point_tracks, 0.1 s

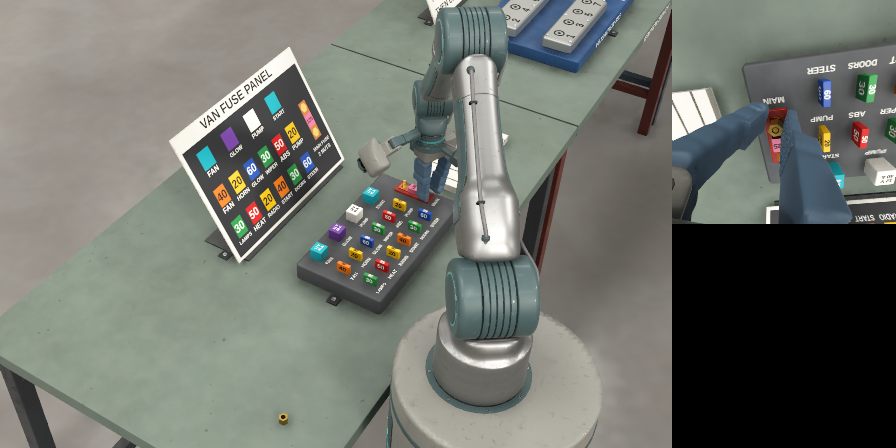R 193 -68 1984, 0 74 67, -83 37 -42, 20. Base. Camera 1346, 0 -74 -67
0: (427.6, 148.1, 1.903)
1: (430.9, 188.6, 1.992)
2: (416.4, 195.2, 1.975)
base: (0.000, 0.000, 0.000)

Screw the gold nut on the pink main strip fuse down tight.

0: (428.7, 147.4, 1.900)
1: (430.6, 187.1, 1.991)
2: (418.8, 195.6, 1.970)
